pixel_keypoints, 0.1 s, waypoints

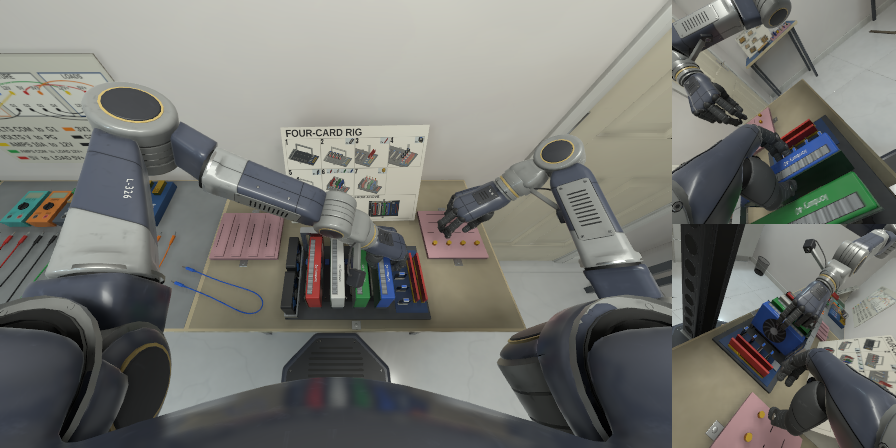R 311 16 577, 0 54 84, -98 15 -9, 38, tips 15 20 125, 24 73 126, 6 73 125, -10 40 66, -21 39 60. L 118 102 557, 2 53 85, -100 6 -1, 28, tips 14 -26 124, 25 -69 125, 7 -70 125, -10 -43 56, -20 -37 58. Base. Head 0 57. Camera 647, 0 -54 -84

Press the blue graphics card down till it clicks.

R644464501627505501609509502t500500500m500500500r500500500l499500500 L553528514538561511551561511t506459482i497522492m498522490r501501500l500499499 B500500500 E499500
